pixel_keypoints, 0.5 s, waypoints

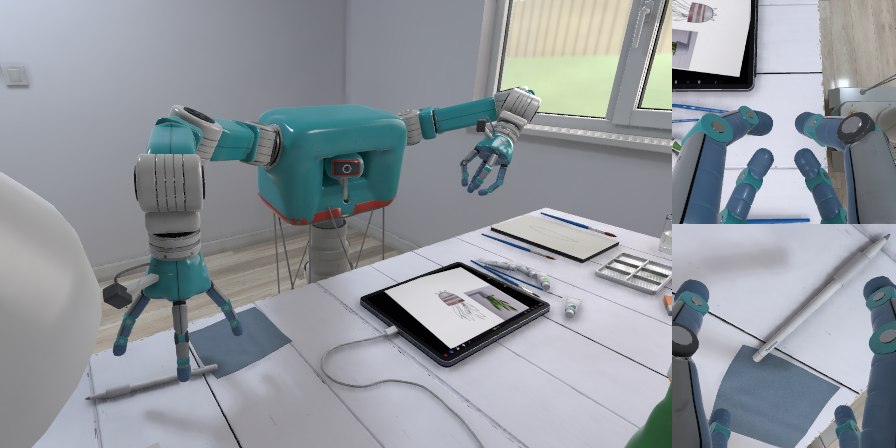R -208 153 535, -7 94 33, -38 -33 87, 126, tips 0 -71 124, 73 0 123, 0 70 124, -73 0 123. L 318 -87 913, -51 86 -4, -86 -50 11, 27, tips 0 20 123, 20 0 123, 0 -20 123, -21 0 123. Camera 403, 0 -93 -36

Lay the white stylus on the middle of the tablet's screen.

R336549498339714517345634482t500514499i482500500m500485498r517500500 L662376500628436500644449500t500500500i500500500m500500500r500500500
